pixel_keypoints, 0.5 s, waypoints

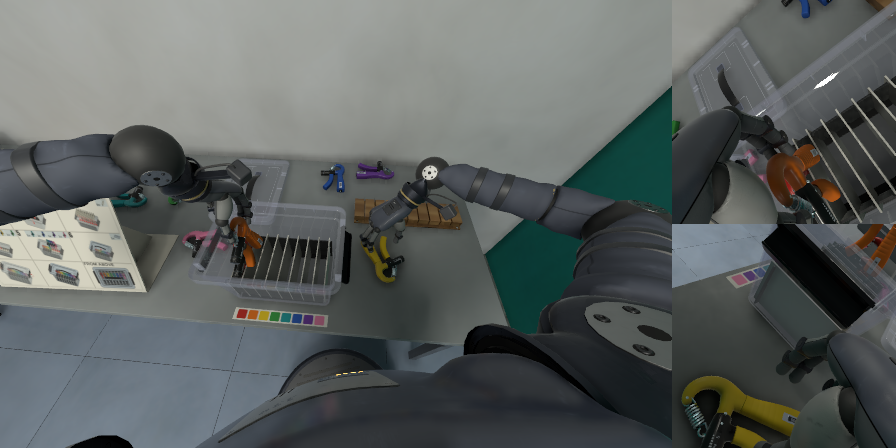R 131 53 624, 4 69 72, -96 23 -17, 64, tips 15 7 124, 24 86 125, 6 86 125, -10 40 66, -22 39 59. L -211 8 481, -1 80 61, -8 60 -79, 51, tips 15 -14 124, 24 -78 125, 6 -80 126, -10 -43 56, -22 -42 51. Base. Camera 621, 0 -59 -81

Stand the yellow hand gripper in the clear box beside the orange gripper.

R549486527559526525530537523t500494500i500506500m500505500r500500500l500500500 L385434510395521526406497500t502470493i498515497m500516495r500500500l500500500 B500500500
